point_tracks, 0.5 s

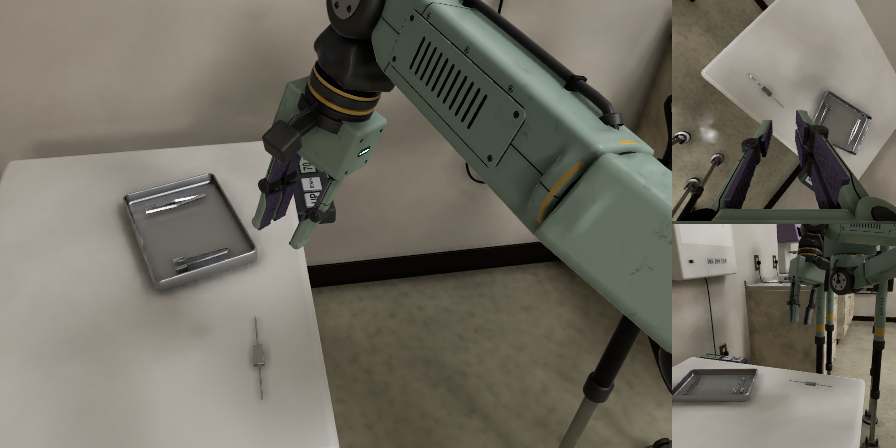R -49 -5 632, -35 71 61, -76 -60 26, 30. Camera 1277, 1 -76 -65
0: (327.2, 124.7, 0.558)
1: (305.1, 233.1, 0.625)
2: (269.7, 204.4, 0.638)

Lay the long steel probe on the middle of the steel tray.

0: (269.9, 191.9, 0.570)
1: (282.9, 285.7, 0.647)
2: (236.6, 277.3, 0.646)
